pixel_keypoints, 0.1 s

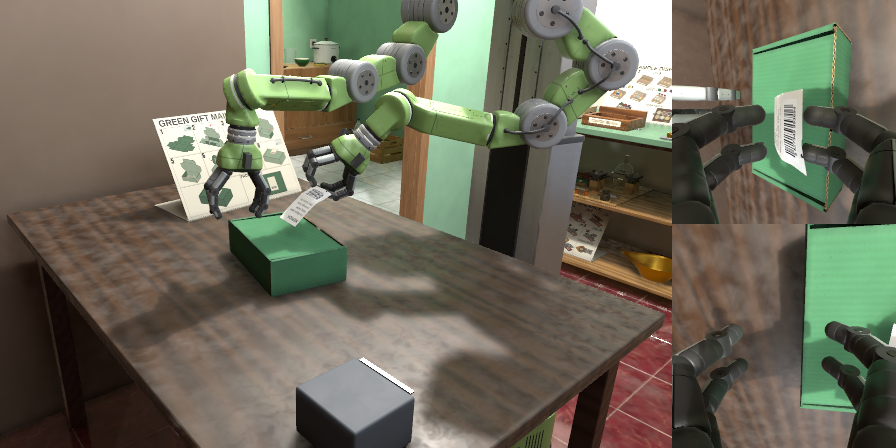R -217 -31 1204, -13 95 30, 87 -4 49, 73, tips 18 -44 147, 18 44 146, -18 45 147, -18 -44 147. L -47 -83 1267, -71 65 26, 66 49 57, 29, tips 19 22 131, 18 -23 131, -18 -22 131, -18 23 130. Base. Camera 544, 2 -94 -35

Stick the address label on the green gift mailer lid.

R404396500377478499421477501t500499500i500501500m500500500r500500500 L516390500487454501470435498t500500500i500500500m500499500r500500500
